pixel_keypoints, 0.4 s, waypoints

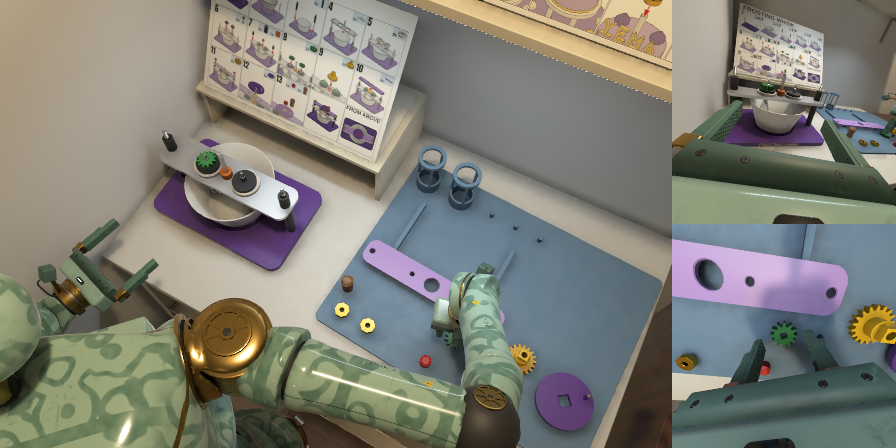R 231 209 1178, 4 44 90, 97 18 -14, 56. L -384 40 1164, 69 -67 25, 72 62 -33, 110. Base. Camera 2025, -4 -44 -90

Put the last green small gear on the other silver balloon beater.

R627638520599660518637673518 L245597500 B500500500
